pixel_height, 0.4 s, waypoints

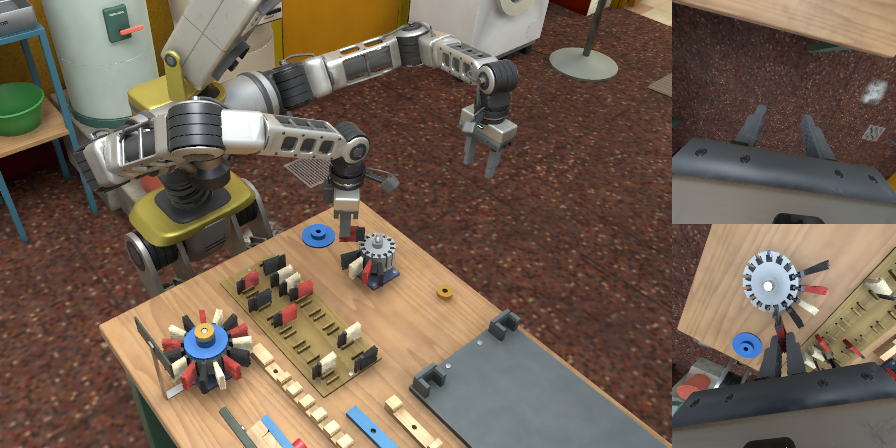R 39 880 967, 0 100 0, -2 0 -100, 8. L 326 824 1114, 0 100 0, -62 0 79, 50. Base. Camera 1010, 2 67 74, 100 -2 0

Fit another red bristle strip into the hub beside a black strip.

R344228125500502500492 L478164186
